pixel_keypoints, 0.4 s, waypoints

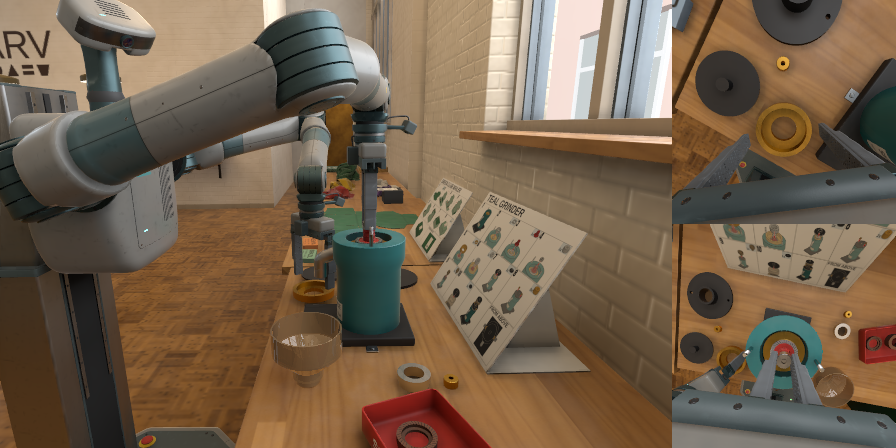R 70 -4 855, 1 97 24, 6 24 -97, 24. L -60 140 1074, 1 97 24, 65 18 -74, 126. Base. Camera 449, -2 -97 -24

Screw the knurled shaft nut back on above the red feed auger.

R532411499535491505528500494 L475530508 B500500500
